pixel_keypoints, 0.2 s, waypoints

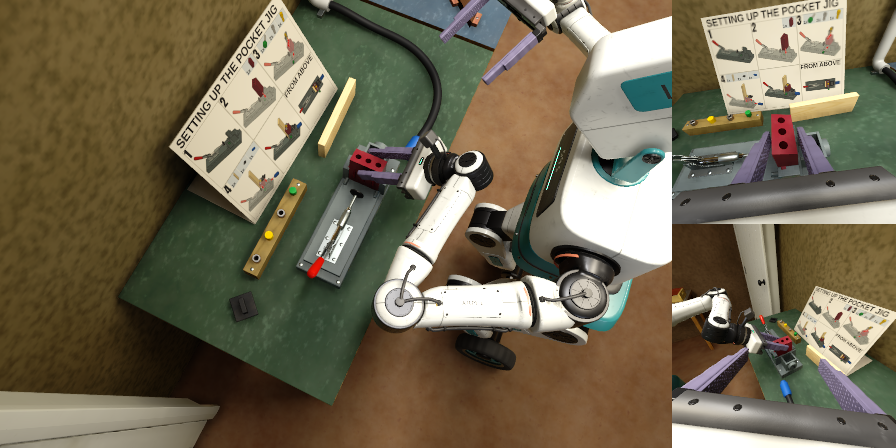R 263 -337 1061, -70 65 28, -51 -74 44, 128. L 76 -134 1180, -72 -13 68, 43 -86 29, 48. Base. Camera 2015, 0 -32 -95

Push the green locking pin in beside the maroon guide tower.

R641211516612303523580253508 L587411457547387460534426460 B500500500
